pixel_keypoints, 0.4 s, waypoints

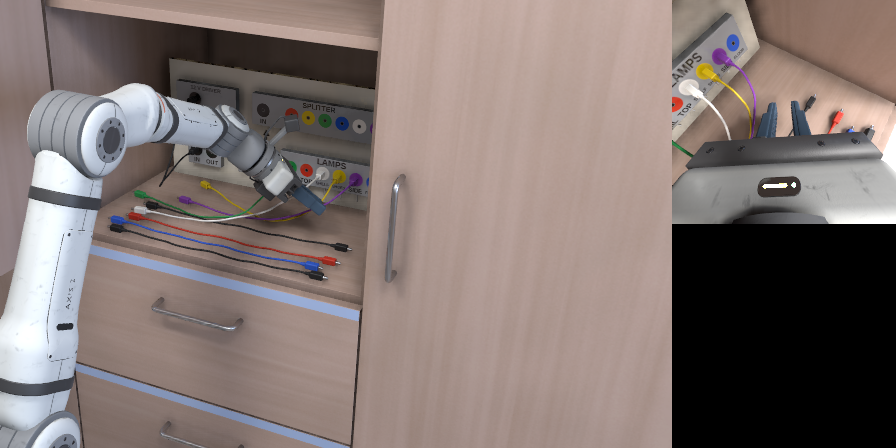R -37 -36 1426, 69 54 49, 28 43 -86, 20. Base. Camera 655, 5 -90 -43

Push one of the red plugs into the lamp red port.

R432434493482498467478512466 B500500500
